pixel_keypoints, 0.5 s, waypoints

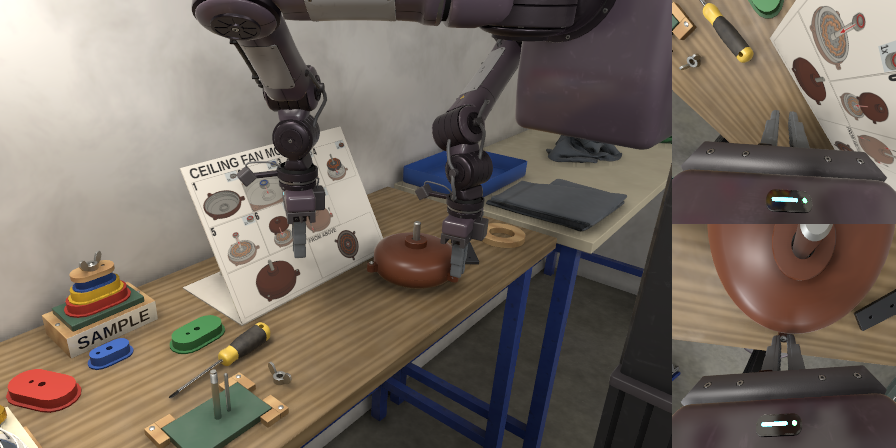R 241 89 1096, -1 91 41, 50 -35 80, 9. L -66 43 992, -1 91 41, -16 -41 90, 13. Base. Camera 577, 1 -91 -41

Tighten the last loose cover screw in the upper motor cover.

R626483499616569504623564494 L461441500462528500464541500 B500500500
